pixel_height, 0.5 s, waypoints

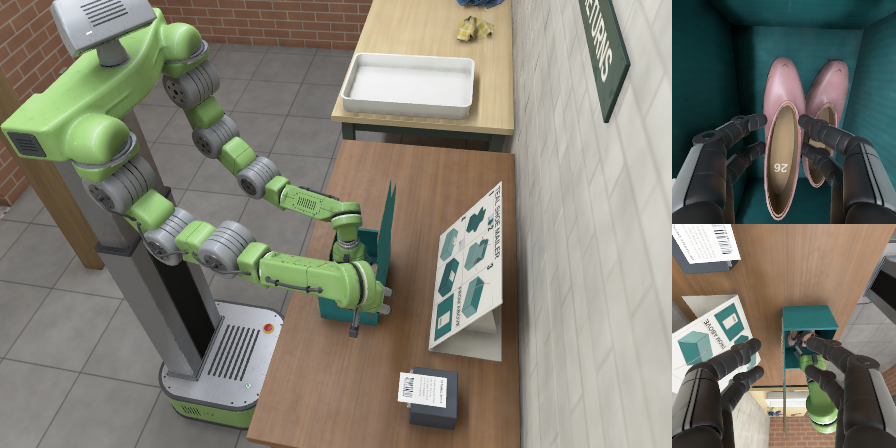R 8 1008 698, 10 88 46, -98 0 21, 49, tips 18 -33 147, 18 33 147, -18 33 147, -18 -33 147. L -30 1252 960, 2 100 0, 98 -2 -21, 33, tips 19 22 145, 18 -26 146, -18 -27 145, -18 26 146. Base. Camera 1305, -5 73 68, 100 6 0

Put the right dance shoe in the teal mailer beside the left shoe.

R365299298500500500501i500500500m500500500r500500500 L351279031500500500485t500482493i500532487m500533486r500464484 B500500500
